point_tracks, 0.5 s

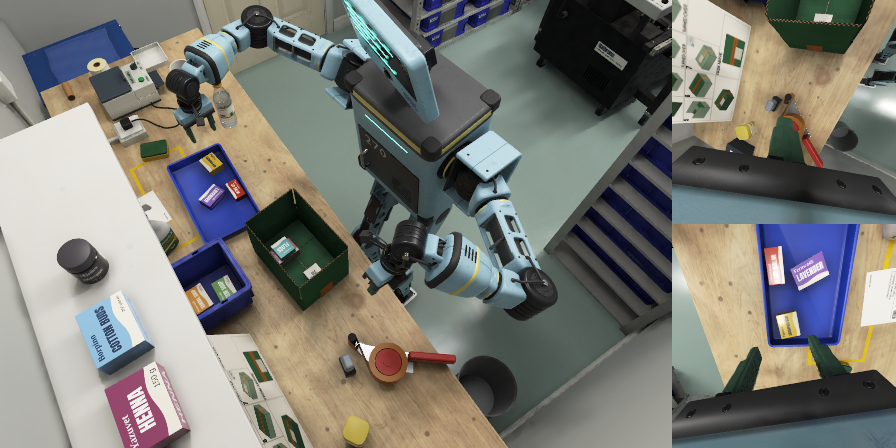R -429 -295 1534, 3 49 87, -75 59 -30, 66. L 91 158 1157, -30 58 75, 74 -36 57, 0. Base. Camera 1398, -2 -49 -87
0: (190.9, 105.3, 1.430)
1: (212.9, 124.6, 1.547)
2: (190.7, 138.7, 1.521)
10: (391.7, 262.4, 1.067)
11: (375.2, 286.3, 1.163)
12: (369.5, 289.9, 1.151)
base: (0.000, 0.000, 0.000)

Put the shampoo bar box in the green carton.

0: (197.2, 127.4, 1.541)
1: (217.1, 143.8, 1.659)
2: (196.4, 157.2, 1.632)
10: (391.6, 262.5, 1.066)
11: (375.1, 286.4, 1.163)
12: (369.4, 290.0, 1.151)
